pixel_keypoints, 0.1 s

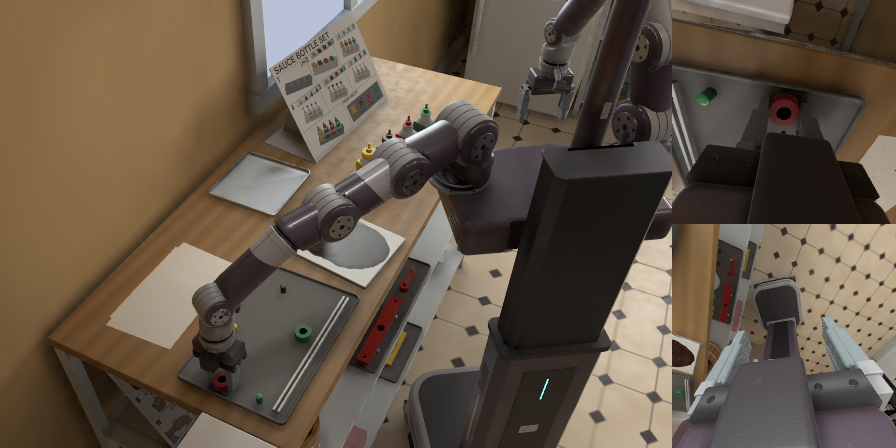R 512 -273 1622, 0 73 68, 99 -8 9, 94. L -232 319 1339, -3 76 65, -90 -30 31, 37. Base. Camera 1165, 0 -73 -68

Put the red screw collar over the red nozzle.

R713272500 L382673499378722498397736501 B500500500
